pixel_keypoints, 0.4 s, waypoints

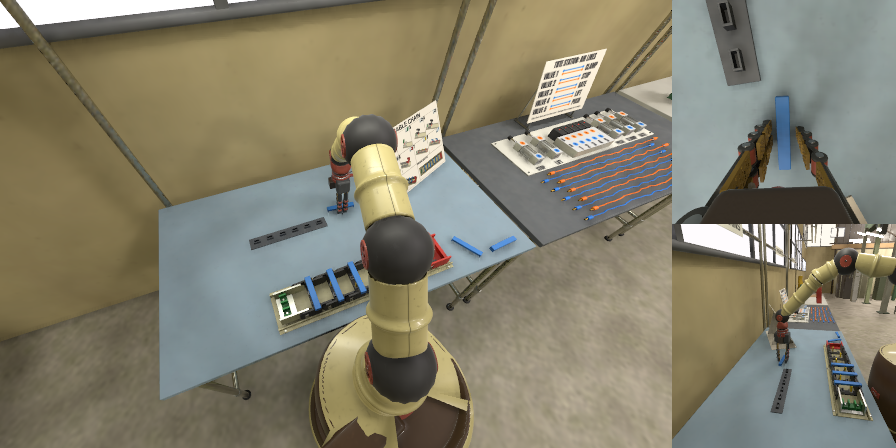R 19 -82 1160, 1 59 81, -26 -78 57, 38. Base. Camera 1732, 0 -59 -81

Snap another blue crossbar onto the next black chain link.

R504441501504475507503466494 B500500500
